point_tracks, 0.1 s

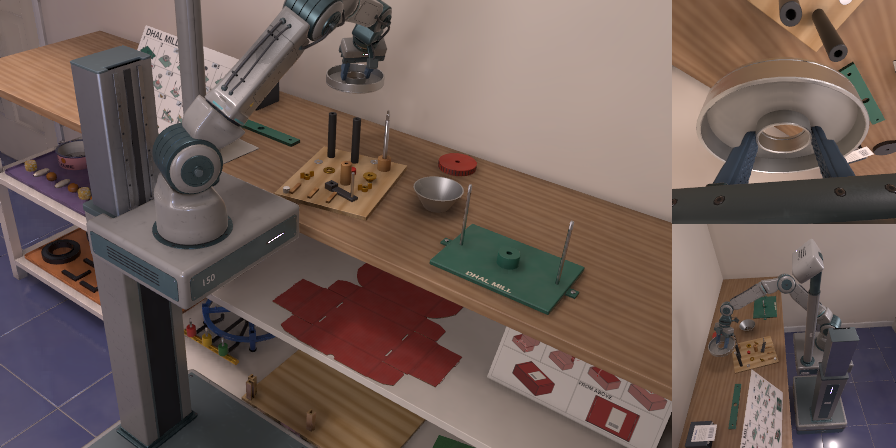R 52 -398 1940, -17 47 87, -96 12 -26, 55. Base. Camera 929, 4 -84 -53
0: (363.9, 42.1, 1.837)
1: (368.0, 72.1, 1.950)
2: (341.2, 74.1, 1.931)
base: (0.000, 0.000, 0.000)

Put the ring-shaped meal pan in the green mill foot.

0: (375.8, 48.9, 1.797)
1: (377.9, 79.3, 1.909)
2: (354.2, 80.9, 1.894)
